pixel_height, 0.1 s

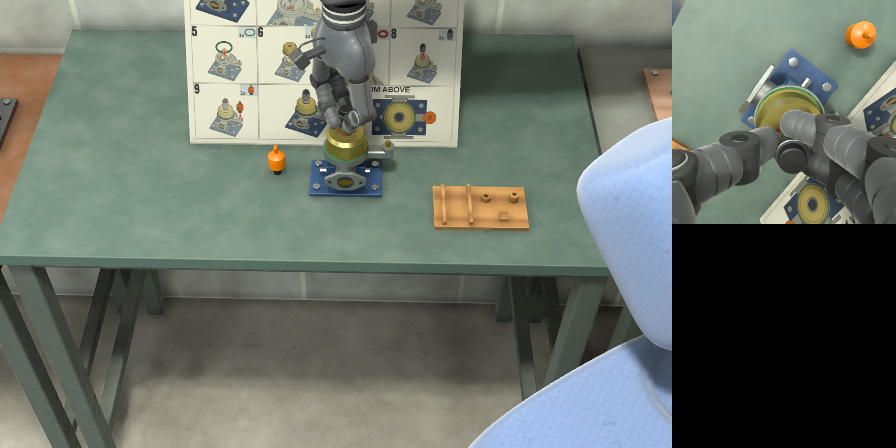R 1 927 1034, 0 100 0, -50 0 86, 6, tips 0 -14 175, 15 7 175, -15 22 178. Base. Camera 1070, -1 75 66, 100 1 0

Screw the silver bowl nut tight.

R345115143500507500494t500524487i500495498m500467485 B500500500
